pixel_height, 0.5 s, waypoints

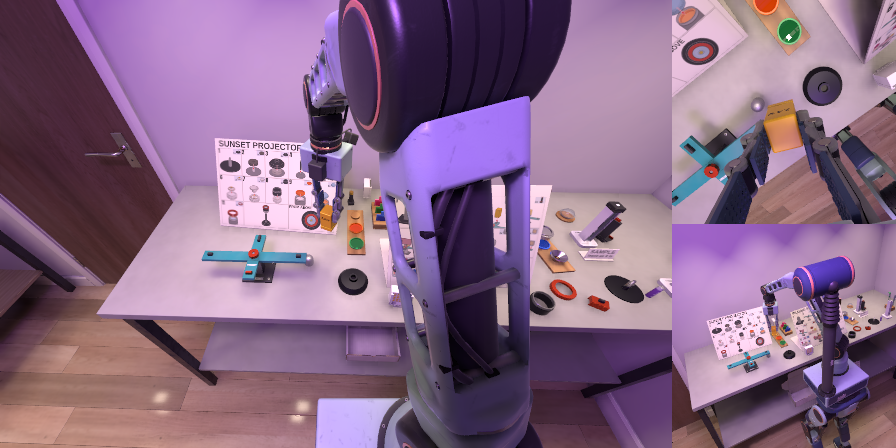R -19 455 488, 1 100 0, 90 -1 -44, 31. Base. Head 0 46. Camera 695, 0 72 70, 100 0 0

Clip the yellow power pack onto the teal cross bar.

R263209191501455501469 B500500500
